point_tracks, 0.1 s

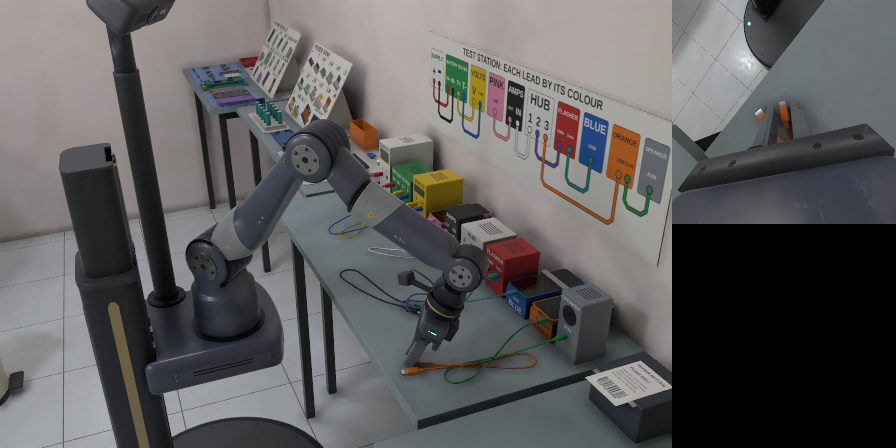R 145 254 1320, -37 79 49, 24 -43 87, 21. Base. Camera 1638, -4 -89 -45
0: (438.5, 309.6, 1.261)
1: (409.0, 361.3, 1.302)
2: (412.1, 348.7, 1.337)
base: (0.000, 0.000, 0.000)

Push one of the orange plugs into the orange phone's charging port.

0: (442.8, 310.3, 1.259)
1: (413.2, 362.1, 1.300)
2: (416.1, 349.5, 1.336)
